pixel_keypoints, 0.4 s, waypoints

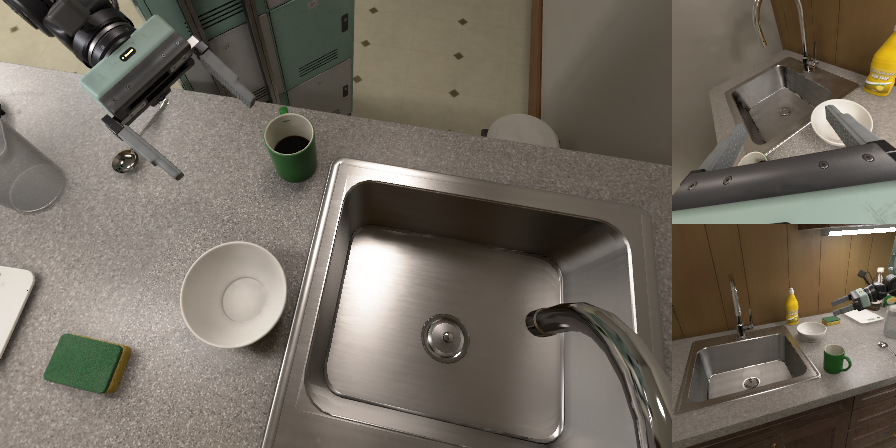R -145 -106 430, 74 66 15, -62 75 -22, 110. Camera 753, -3 -36 -93

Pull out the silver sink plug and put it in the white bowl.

R392351572491415580433503598
